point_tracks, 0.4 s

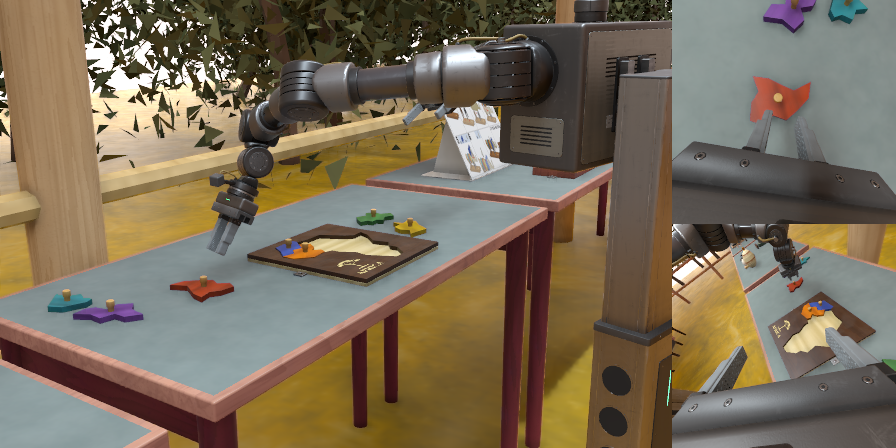R 225 -277 1899, -62 63 -47, -59 2 81, 110. L -264 52 1632, -40 91 -9, -61 -19 77, 32. Base. Camera 558, -2 -97 -26
0: (447.4, 90.6, 1.955)
1: (439.9, 112.2, 1.846)
2: (405.3, 119.3, 1.951)
10: (238.3, 197.2, 1.642)
11: (210.7, 243.9, 1.652)
12: (222.0, 248.9, 1.611)
base: (0.000, 0.000, 0.000)

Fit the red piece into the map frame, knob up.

0: (447.5, 90.6, 1.956)
1: (440.0, 112.3, 1.847)
2: (405.4, 119.3, 1.952)
10: (224.2, 211.7, 1.617)
11: (196.5, 259.7, 1.622)
12: (209.2, 264.8, 1.584)
